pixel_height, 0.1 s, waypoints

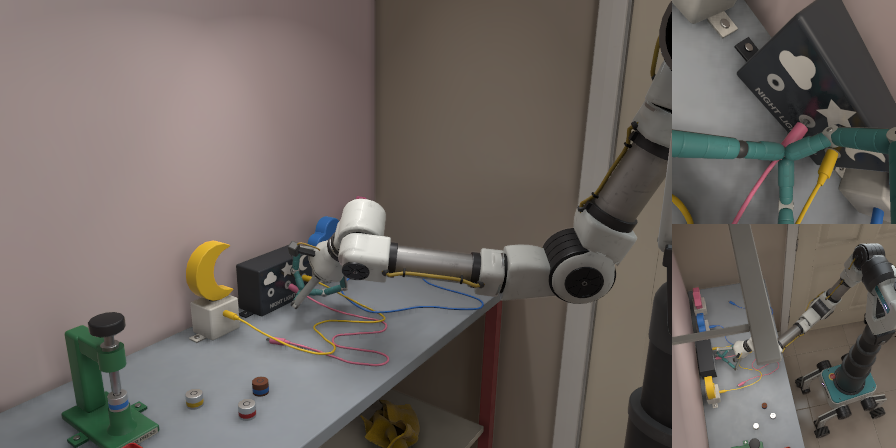R -92 497 1127, -46 70 54, 44 -35 83, 2, tips 0 -6 167, 6 4 165, -7 6 169. Base. Camera 520, -1 29 96, 100 2 0

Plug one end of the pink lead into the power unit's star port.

R294290035514500518498t500504498i501500500m506494495 B500500500
